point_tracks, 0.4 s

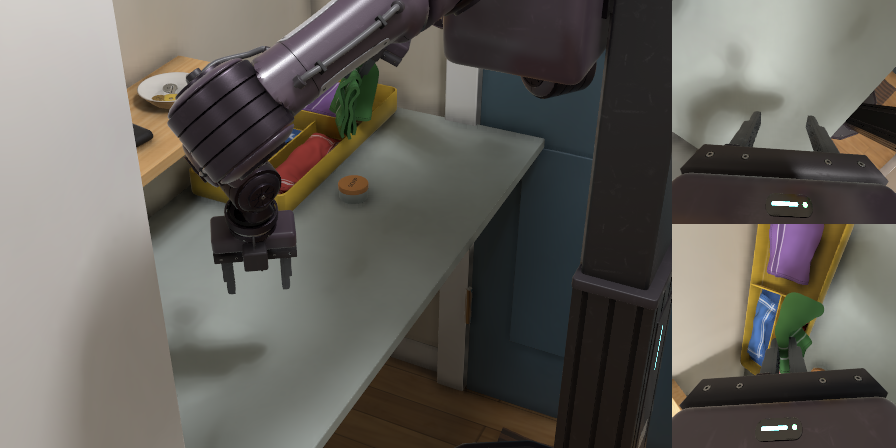R 33 -281 1887, -45 58 68, 88 44 20, 11. L -109 81 1424, 1 66 75, 99 -9 7, 65. Base. Camera 995, -3 -83 -55
0: (383.5, 26.7, 1.806)
1: (345.4, 68.7, 1.884)
2: (360.1, 76.5, 1.890)
10: (251.6, 224.0, 1.334)
11: (287.6, 277.6, 1.427)
12: (227.1, 283.1, 1.421)
base: (0.000, 0.000, 0.000)

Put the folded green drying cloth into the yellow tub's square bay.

0: (382.9, 16.7, 1.865)
1: (342.4, 50.3, 1.947)
2: (353.5, 60.0, 1.951)
10: (251.7, 224.0, 1.334)
11: (287.7, 277.5, 1.427)
12: (227.2, 283.1, 1.421)
